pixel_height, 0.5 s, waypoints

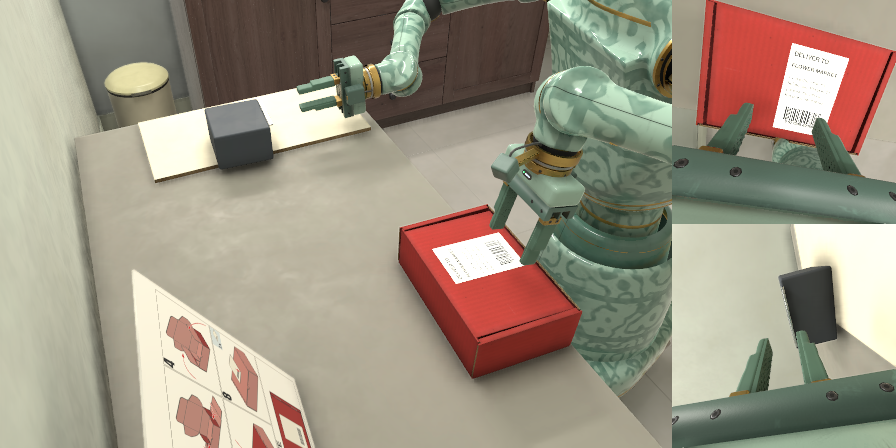R -81 605 1086, -95 6 -31, 6 100 1, 29. L 230 575 625, -20 98 -7, -34 0 94, 68. Base. Camera 703, -2 66 76, 100 3 0

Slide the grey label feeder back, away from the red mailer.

R304098097500500500500 L549266173500500500512 B500500500
